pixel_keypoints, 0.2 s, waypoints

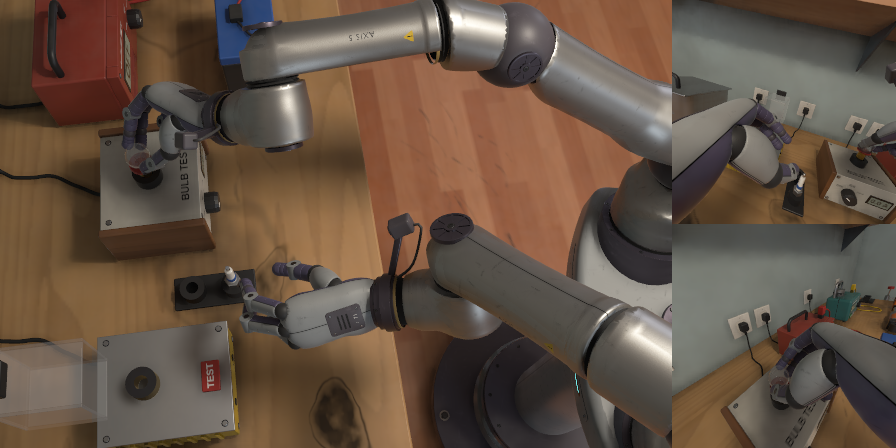R -261 -97 937, -57 55 61, -51 -82 25, 22, tips 17 32 137, 24 71 138, 5 68 137, -11 28 71. L -86 70 859, -63 -25 74, 74 -50 46, 32, tips 17 -27 137, 25 -76 138, 5 -76 138, -11 -30 89. Camera 988, -1 -39 -92

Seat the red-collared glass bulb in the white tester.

R346306504311406506302382502t501508498i500495499m500497499r500500500 L490634500445568499414600501t500500500i500500500m500500500r500500500
